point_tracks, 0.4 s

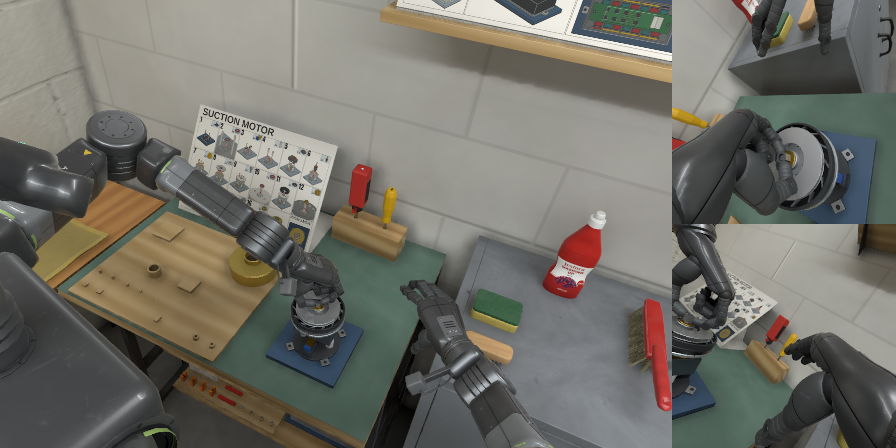R 146 184 911, -28 18 94, -11 -98 15, 96, tips 15 -12 123, 21 106 124, 4 106 125, -13 107 122, -28 104 102. L -37 165 952, -8 76 64, -94 15 -29, 2, tips 18 -34 105, 18 -58 107, 6 -43 71, -10 -40 63, -21 -39 57. Base. Camera 868, 7 -76 -64
0: (440.6, 318.2, 0.798)
1: (414.4, 348.0, 0.902)
2: (406.2, 287.5, 0.920)
3: (0.015, -0.012, 0.123)
4: (0.021, 0.106, 0.124)
5: (0.004, 0.106, 0.125)
6: (-0.013, 0.107, 0.122)
7: (-0.028, 0.104, 0.102)
10: (319.9, 262.2, 0.875)
11: (311.5, 305.1, 0.949)
12: (321.7, 303.0, 0.956)
13: (0.018, -0.034, 0.105)
14: (0.018, -0.058, 0.107)
15: (0.006, -0.043, 0.071)
16: (-0.010, -0.040, 0.063)
17: (-0.021, -0.039, 0.057)
base: (0.000, 0.000, 0.000)

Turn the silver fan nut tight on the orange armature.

0: (441.0, 318.9, 0.798)
1: (414.8, 348.6, 0.902)
2: (406.6, 288.1, 0.920)
10: (320.7, 262.1, 0.874)
11: (313.0, 302.9, 0.953)
12: (322.6, 304.9, 0.951)
13: (0.018, -0.040, 0.103)
14: (0.020, -0.051, 0.104)
15: (0.006, -0.043, 0.066)
16: (-0.010, -0.040, 0.059)
17: (-0.021, -0.040, 0.054)
